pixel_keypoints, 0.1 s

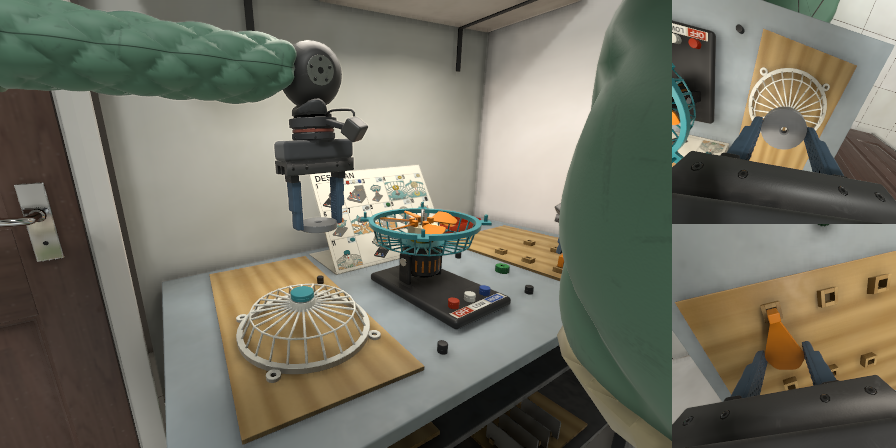R 589 74 781, 2 90 44, -49 -37 79, 50. L -29 -9 502, 4 97 26, -86 16 -48, 58. Base. Camera 1139, -3 -96 -26

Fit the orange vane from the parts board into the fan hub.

R750463491749539494722523488 L477374499463495506499486494 B500500500
